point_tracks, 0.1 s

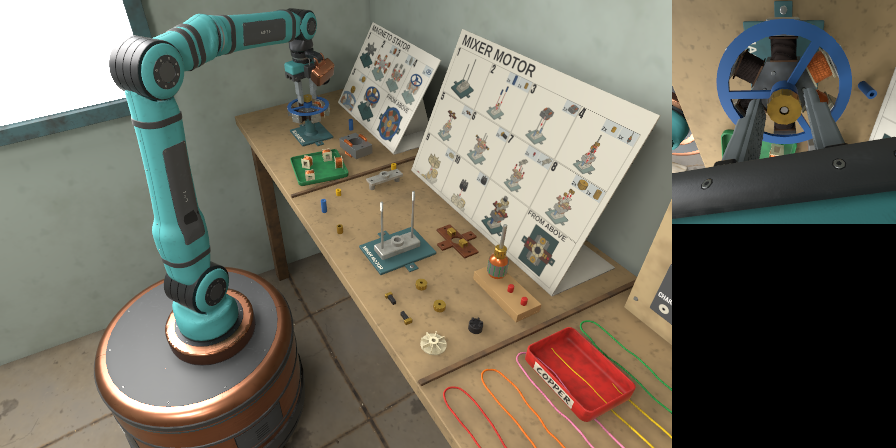R -92 -404 1575, 7 78 63, 80 -42 43, 38. Camera 802, -7 -78 -63
0: (302.1, 58.8, 1.500)
1: (298.6, 98.8, 1.563)
2: (313.6, 93.2, 1.588)

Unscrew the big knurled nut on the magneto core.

0: (302.1, 58.7, 1.501)
1: (297.1, 96.9, 1.574)
2: (315.2, 94.9, 1.577)
